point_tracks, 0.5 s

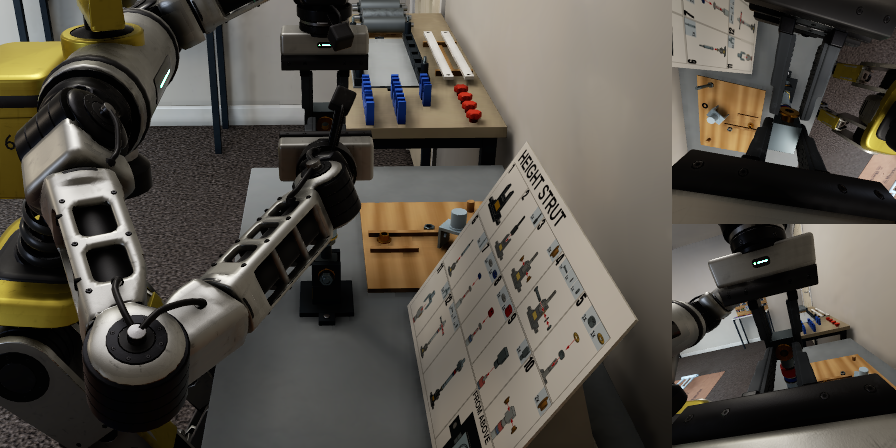R -14 -126 1057, -2 -46 89, 100 -1 2, 23. L -15 -142 1091, 0 88 47, -100 1 -1, 32. Base. Camera 669, 0 -89 -46
0: (325.2, 162.4, 0.951)
1: (307.7, 126.3, 1.057)
2: (340.9, 125.9, 1.058)
10: (323.5, 28.5, 1.035)
11: (304.9, 117.4, 1.090)
12: (343.4, 117.2, 1.091)
base: (0.000, 0.000, 0.000)

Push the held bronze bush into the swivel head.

0: (324.8, 158.6, 0.959)
1: (316.4, 122.9, 1.065)
2: (331.8, 122.7, 1.066)
10: (322.7, 28.7, 1.029)
11: (315.8, 118.2, 1.085)
12: (331.0, 118.1, 1.085)
